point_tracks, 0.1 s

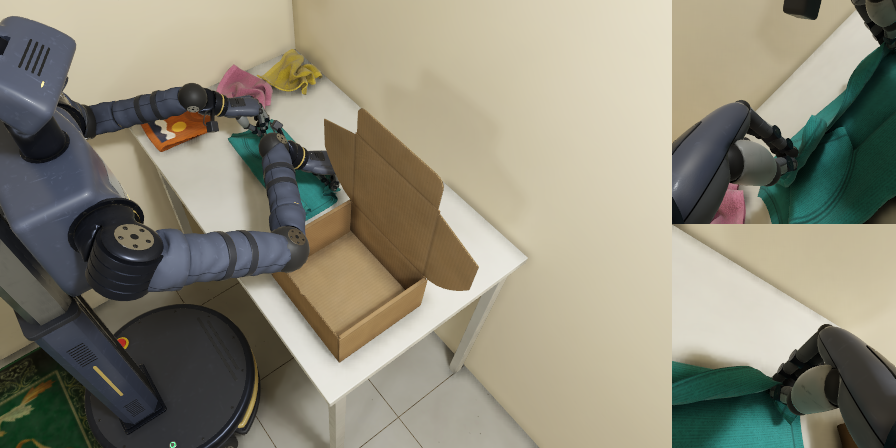R -15 -120 1465, 20 56 80, 95 -32 -2, 0, tips 14 36 125, 18 52 126, 3 49 127, -13 47 122, -28 49 109. L -213 -263 1527, 27 48 83, -90 43 5, 0, tips 15 -41 125, 23 -52 126, 8 -51 126, -13 -47 121, -27 -49 109. Base. Camera 1933, 0 -59 -81
0: (319.3, 149.2, 1.368)
1: (325.8, 179.9, 1.465)
2: (332.8, 177.5, 1.465)
3: (0.014, 0.036, 0.125)
4: (0.018, 0.052, 0.126)
5: (0.003, 0.049, 0.127)
6: (-0.013, 0.047, 0.122)
7: (-0.028, 0.049, 0.109)
10: (241.9, 101.8, 1.426)
11: (256.4, 131.6, 1.527)
12: (262.8, 128.5, 1.526)
13: (0.015, -0.041, 0.125)
14: (0.023, -0.052, 0.126)
15: (0.008, -0.051, 0.126)
16: (-0.013, -0.047, 0.121)
17: (-0.027, -0.049, 0.109)
base: (0.000, 0.000, 0.000)

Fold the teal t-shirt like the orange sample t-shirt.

0: (316.9, 151.2, 1.370)
1: (324.9, 181.4, 1.467)
2: (331.8, 178.8, 1.466)
3: (0.018, 0.061, 0.115)
4: (0.019, 0.038, 0.120)
5: (0.004, 0.042, 0.123)
7: (-0.027, 0.049, 0.109)
10: (238.7, 108.2, 1.435)
11: (253.9, 137.2, 1.536)
12: (260.1, 134.0, 1.535)
13: (0.021, -0.083, 0.100)
14: (0.018, -0.027, 0.113)
15: (0.005, -0.038, 0.119)
16: (-0.013, -0.047, 0.122)
17: (-0.027, -0.050, 0.109)
